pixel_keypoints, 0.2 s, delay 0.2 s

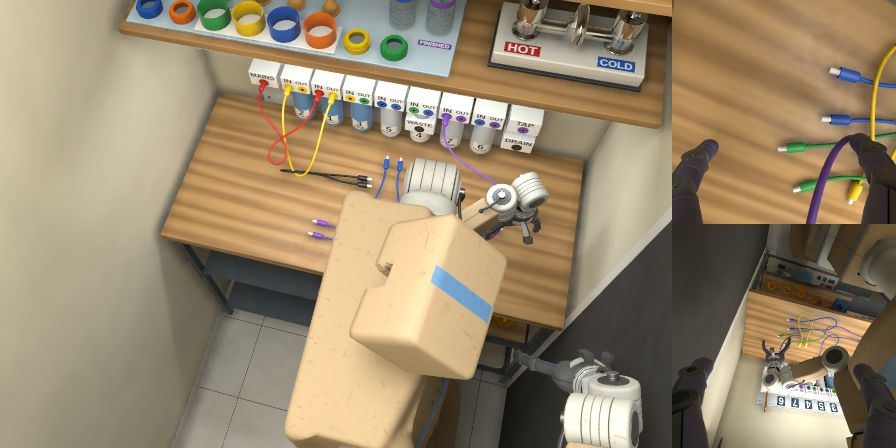R 389 228 1071, 7 -6 100, -100 0 7, 126, tips 0 -74 146, 0 74 147. L 460 25 1652, 6 43 90, -98 18 -2, 123, tips 0 70 147, 0 -70 146. Base. Camera 1622, -6 -43 -90

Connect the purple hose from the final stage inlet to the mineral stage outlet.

R747729500t500500500 L678473490643510494699493490t500501499i500500500 B500500500
